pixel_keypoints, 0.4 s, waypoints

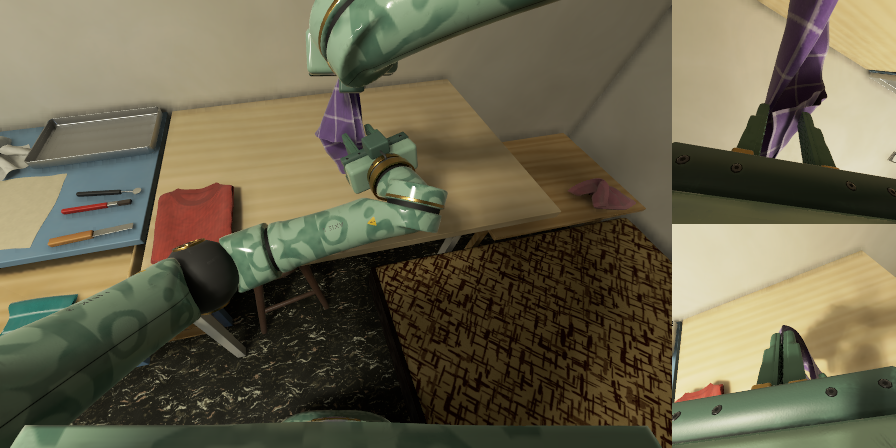R 18 -252 456, -2 -37 93, 100 -2 2, 2. L 41 -161 531, -30 -66 69, -92 40 -1, 34. Base. Head 0 54. Camera 1367, 0 -59 -81

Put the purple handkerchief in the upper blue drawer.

R516240500505262500516261500 L548420499512374499531362499
